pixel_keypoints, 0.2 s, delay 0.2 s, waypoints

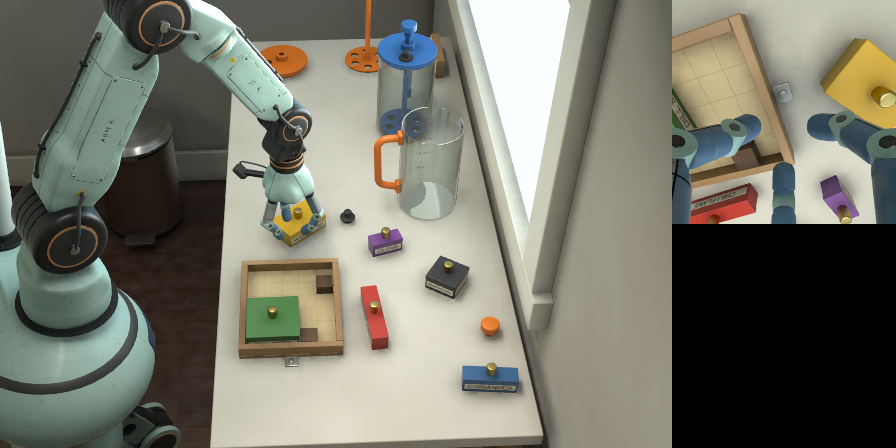R -85 3 1801, 1 73 69, 70 -50 51, 39, tips 0 -28 146, 24 14 146, -24 13 146. Base. Camera 1350, 0 -72 -69

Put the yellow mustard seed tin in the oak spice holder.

R462376541452457541476439538t500499500i500500500m499500500 B500500500
